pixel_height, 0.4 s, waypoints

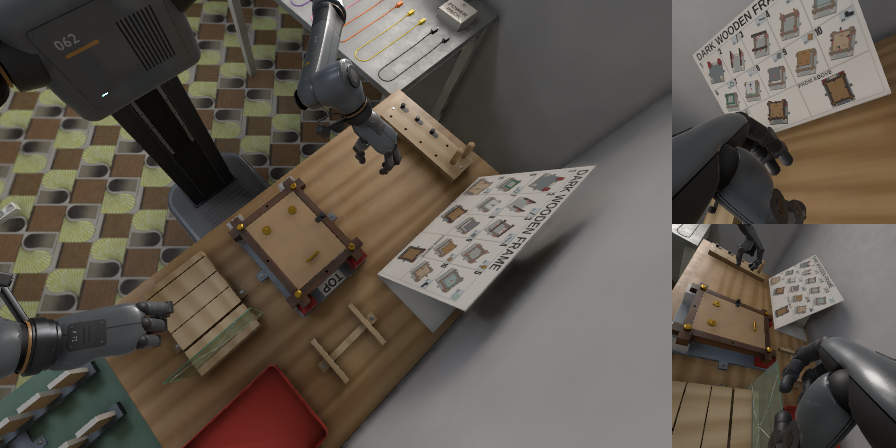R -284 558 23, 2 100 0, 97 -1 23, 9, tips 17 28 108, 25 64 109, 6 44 75, -13 40 66. L 118 680 404, 2 100 -4, -92 3 38, 39, tips 17 -19 124, 26 -75 125, 6 -75 124, -13 -40 66. Base. Camera 805, 4 94 34, 100 -4 0

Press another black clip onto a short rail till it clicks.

R147323247500500500499t500500500i500500500m500500500r500500500 L398144108502451501501t500500500i500500500m500500500r500500500 B500500500
